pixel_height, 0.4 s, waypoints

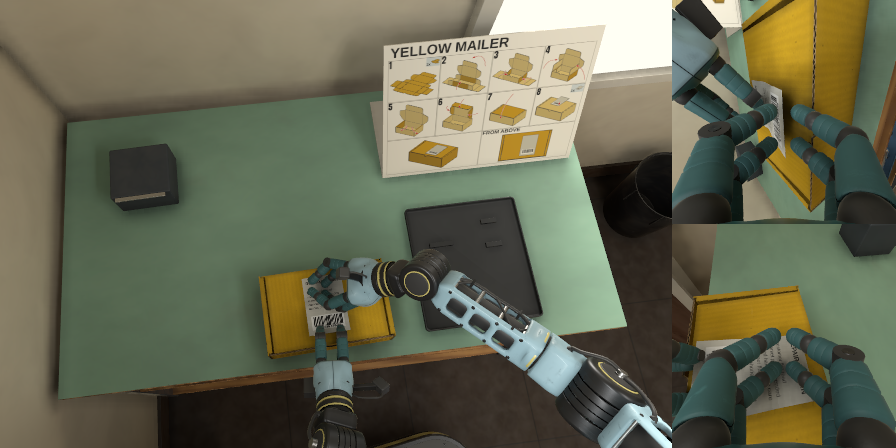R -13 1002 214, -77 63 4, 2 -4 100, 4, tips 19 -10 131, 19 10 131, -19 9 131, -19 -10 131. L 5 1005 122, -4 57 82, 3 82 -57, 11, tips 18 14 131, 19 -14 131, -19 -14 131, -19 14 131. Base. Camera 1104, 1 95 32, 100 -1 0

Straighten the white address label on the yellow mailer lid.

R320289095500500499500t500500499i500501500m500508503r500488504 L330353120486490498501t501501501i500500500m500500501r500500500 B500500500
